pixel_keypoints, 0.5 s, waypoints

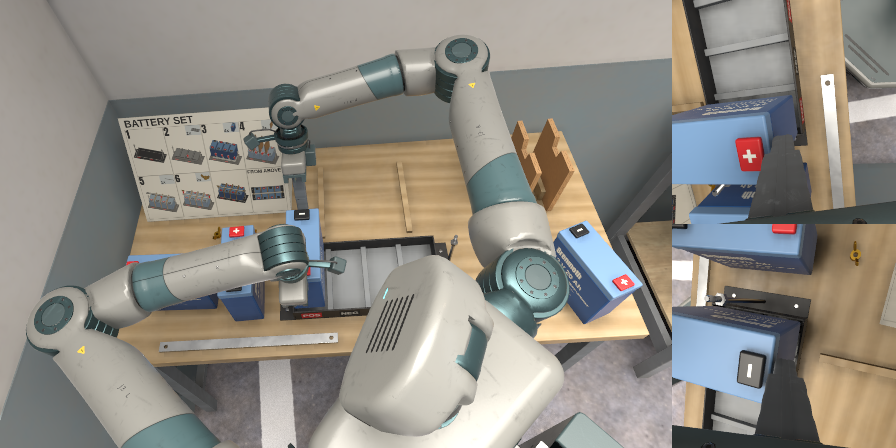R -78 -42 1073, 7 73 68, -4 -68 74, 0. L -72 131 961, 5 34 94, 6 94 -34, 0. Base. Camera 1072, -6 -55 -84

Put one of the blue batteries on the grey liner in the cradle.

R459422505466490498466482499 L459570514466593516465574515
